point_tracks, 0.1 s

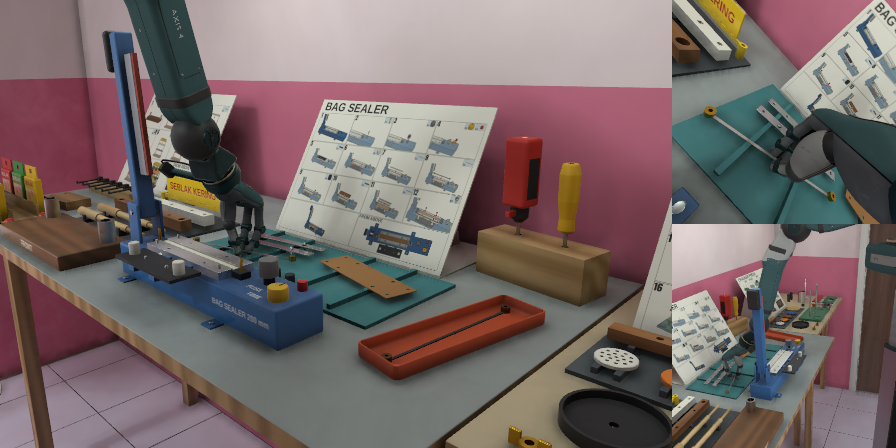R -169 41 1059, -3 97 24, 60 -18 78, 1, tips 15 37 124, 25 52 126, 7 54 125. Base. Camera 1138, -1 -96 -26
0: (241.0, 180.6, 1.030)
1: (237.4, 247.1, 1.050)
2: (245.9, 244.7, 1.067)
3: (0.015, 0.037, 0.124)
4: (0.025, 0.052, 0.126)
5: (0.007, 0.054, 0.125)
base: (0.000, 0.000, 0.000)

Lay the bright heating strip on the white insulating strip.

0: (241.0, 180.6, 1.030)
1: (237.7, 247.1, 1.051)
2: (245.6, 244.8, 1.066)
3: (0.016, 0.044, 0.122)
4: (0.024, 0.049, 0.125)
5: (0.006, 0.051, 0.124)
